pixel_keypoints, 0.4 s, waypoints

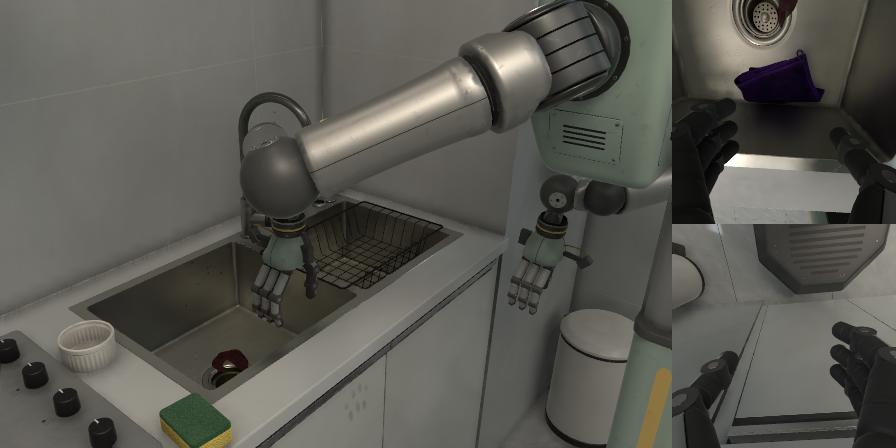R 424 146 1316, -7 88 47, -64 32 -70, 89, tips 0 -54 145, 23 53 147, 0 53 147, -23 53 147. L -84 146 1145, -1 91 42, 65 -31 70, 89, tips 0 54 145, 23 -52 146, 0 -52 146, -23 -52 146. Camera 826, 0 -91 -42

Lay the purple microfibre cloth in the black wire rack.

R705554513704608514682640512t500499500i500501500m500501500r500500500 L454558515t500502500i500499501m500499501r500499501
